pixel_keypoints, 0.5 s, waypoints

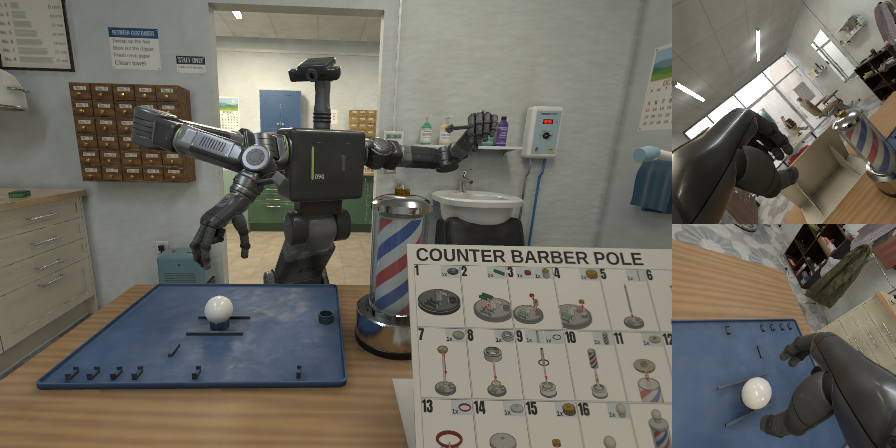R -239 72 705, -2 97 22, -69 15 -71, 75, tips 15 1 124, 24 92 126, 6 91 126, -10 40 66, -21 39 60. L 387 -224 912, -25 84 -49, 34 55 76, 16, tips 15 -31 124, 21 -62 125, 4 -62 126, -12 -62 122, -28 -65 109. Base. Camera 397, 2 -98 -22

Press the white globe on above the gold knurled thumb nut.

R378497517401569516360586516t500500500i500500500m500500500r500500500l500499500 L638336500i500499500m500500500r500500500l500500500 B500500500
